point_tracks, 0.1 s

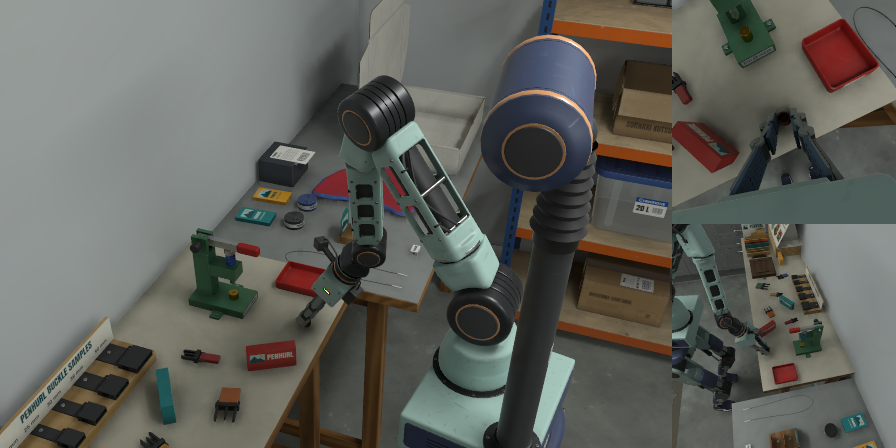R -59 195 1629, -44 55 71, 54 -47 70, 21. Base. Camera 1121, 1 -82 -57
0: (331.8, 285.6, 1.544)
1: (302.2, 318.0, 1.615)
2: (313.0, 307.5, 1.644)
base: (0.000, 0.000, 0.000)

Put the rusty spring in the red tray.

0: (331.7, 284.8, 1.543)
1: (305.0, 314.6, 1.621)
2: (310.2, 309.5, 1.635)
